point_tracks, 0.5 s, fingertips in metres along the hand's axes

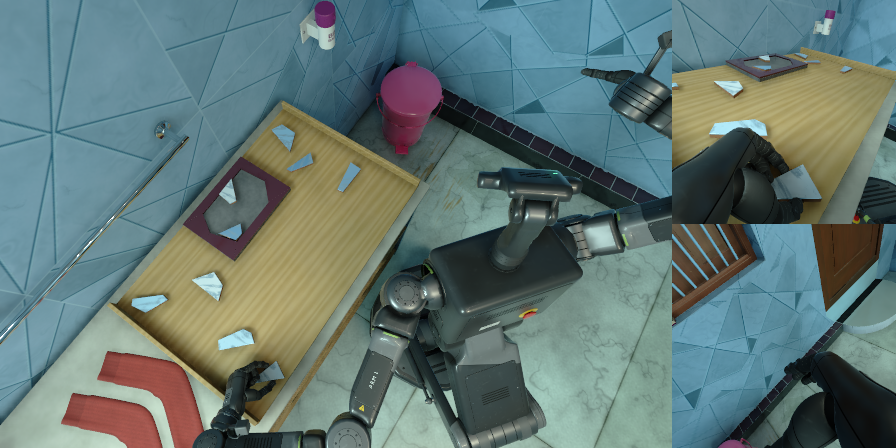R 629 -342 883, -18 -54 82, 96 7 25, 96, tips 15 -12 123, 21 106 124, 4 106 125, -13 107 122, -28 104 102. L -182 398 1008, 63 -1 78, 41 86 -32, 19, tips 16 -22 125, 15 -68 126, 6 -43 74, -10 -40 66, -22 -39 59. Base. Camera 1103, -3 -33 -94
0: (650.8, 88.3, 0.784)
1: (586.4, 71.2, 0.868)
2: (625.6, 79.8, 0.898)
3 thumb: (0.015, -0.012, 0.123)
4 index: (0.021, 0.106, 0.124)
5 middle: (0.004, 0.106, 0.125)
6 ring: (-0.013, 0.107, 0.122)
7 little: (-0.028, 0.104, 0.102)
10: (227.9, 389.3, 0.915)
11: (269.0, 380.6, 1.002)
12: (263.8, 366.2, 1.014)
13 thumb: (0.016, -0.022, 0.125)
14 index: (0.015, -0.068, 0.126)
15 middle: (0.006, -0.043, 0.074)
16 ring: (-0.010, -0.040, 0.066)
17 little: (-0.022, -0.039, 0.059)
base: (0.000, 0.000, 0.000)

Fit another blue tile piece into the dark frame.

0: (650.8, 88.3, 0.784)
1: (586.3, 71.2, 0.868)
2: (625.5, 79.8, 0.897)
10: (225.4, 386.8, 0.905)
11: (266.1, 374.9, 0.995)
12: (263.1, 366.6, 1.002)
13 thumb: (0.016, -0.033, 0.122)
14 index: (0.016, -0.056, 0.123)
15 middle: (0.006, -0.043, 0.069)
16 ring: (-0.010, -0.040, 0.061)
17 little: (-0.020, -0.039, 0.055)
